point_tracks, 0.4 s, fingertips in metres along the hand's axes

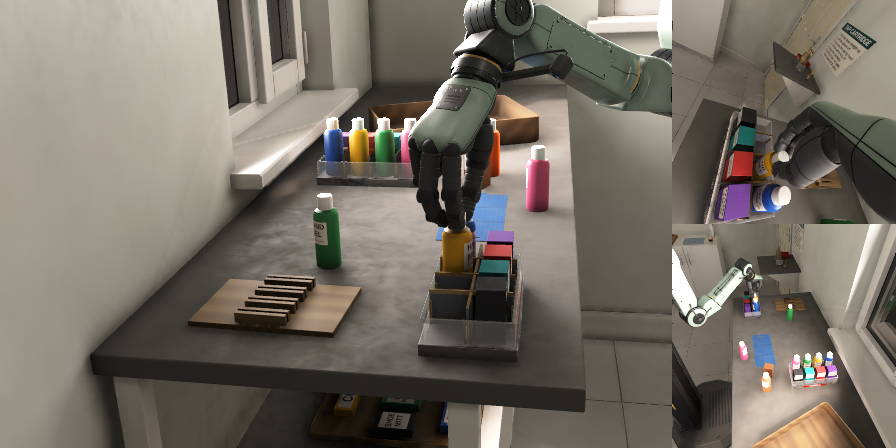R 154 -15 1050, 4 94 35, -65 29 -70, 14, tips 19 38 149, 31 71 150, 8 72 150, -13 51 67. Base. Camera 482, -6 -94 -34
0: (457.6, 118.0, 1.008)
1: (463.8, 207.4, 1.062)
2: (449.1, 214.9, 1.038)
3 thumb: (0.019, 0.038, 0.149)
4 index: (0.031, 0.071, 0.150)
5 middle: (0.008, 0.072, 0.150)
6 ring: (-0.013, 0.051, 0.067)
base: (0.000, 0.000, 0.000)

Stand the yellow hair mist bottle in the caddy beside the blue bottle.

0: (457.8, 123.7, 1.011)
1: (464.1, 212.5, 1.065)
2: (448.7, 220.4, 1.040)
3 thumb: (0.019, 0.037, 0.149)
4 index: (0.031, 0.072, 0.150)
5 middle: (0.008, 0.073, 0.150)
